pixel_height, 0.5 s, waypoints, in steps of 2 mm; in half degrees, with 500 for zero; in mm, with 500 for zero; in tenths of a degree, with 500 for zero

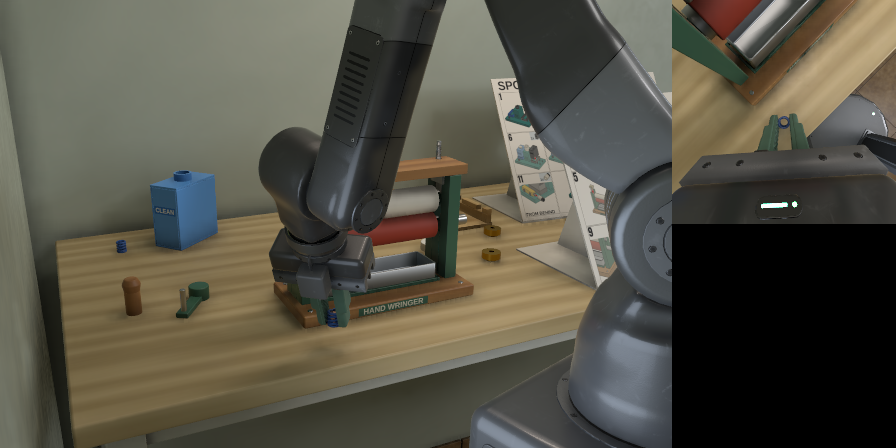R -4 365 742, 12 91 39, 95 0 -30, 15. Base. Camera 1230, 0 32 95, 100 0 0

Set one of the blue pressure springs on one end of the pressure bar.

R318202498500440500485
